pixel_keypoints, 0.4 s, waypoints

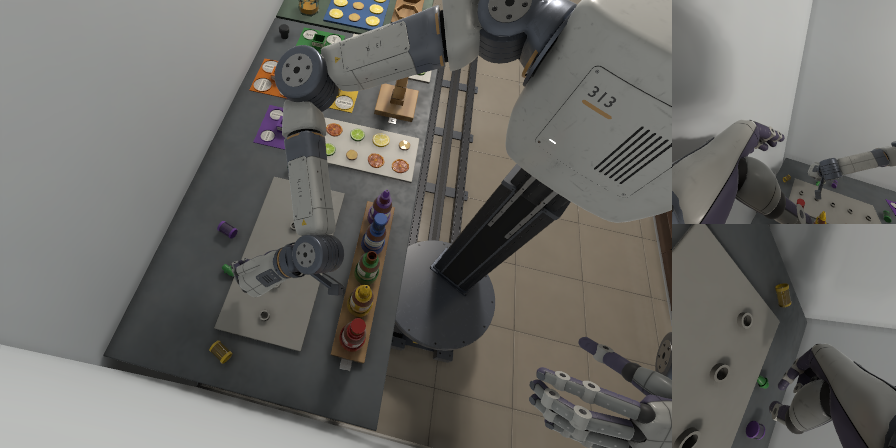R -186 95 813, -47 -22 85, -68 70 -20, 7, tips 15 30 124, 16 61 125, 6 43 73, -10 40 65, -21 39 59. L 273 162 434, -60 -34 72, 80 -15 59, 96, tips 15 11 123, 21 -104 125, 4 -104 125, -13 -105 122, -28 -103 103. Base. Camera 860, 5 -45 -89

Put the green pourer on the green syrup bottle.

R413608559399562540388580539t500498501i500504500m500500501r500500501l500500501 L860822500751679500708735500t500500500i500500500m500500500l500500500 B500500500
